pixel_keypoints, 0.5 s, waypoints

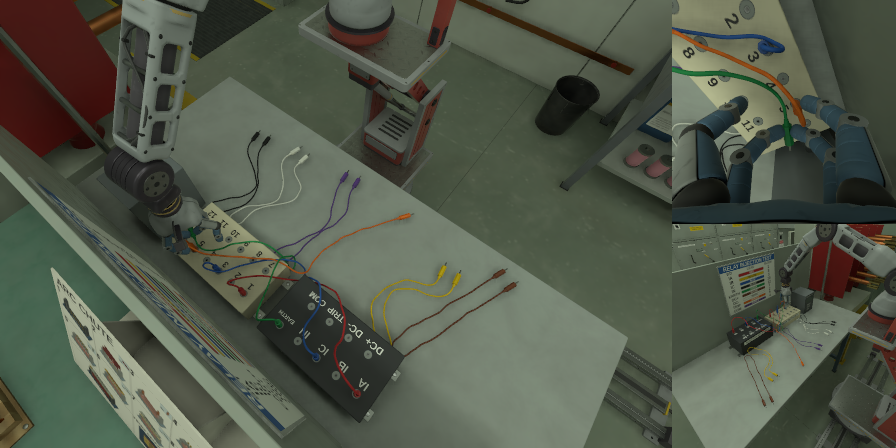R -321 32 775, -2 46 89, -91 36 -20, 58, tips 19 -48 147, 18 26 148, -18 14 145, -18 -6 145. Base. Camera 830, 1 -45 -89

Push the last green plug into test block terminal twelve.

R337435445373484446332496437t500500500i500503498m500456468r500542465 B500500500
